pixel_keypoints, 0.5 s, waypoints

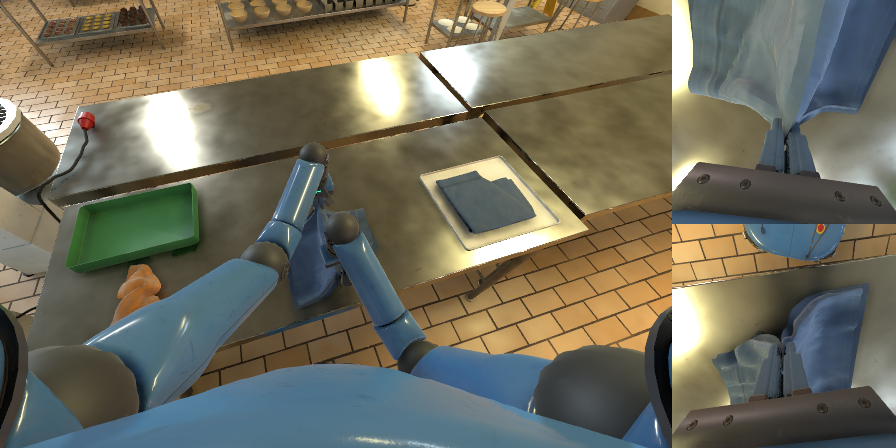R 8 119 790, -2 48 88, -94 29 -19, 8. L -60 -62 905, -1 51 86, -95 26 -16, 9. Base. Head 0 57. Camera 853, 0 -54 -84

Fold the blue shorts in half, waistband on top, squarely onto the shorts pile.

R499516505501542503495545505 L472423501472459502477457500 B500500500 E500500
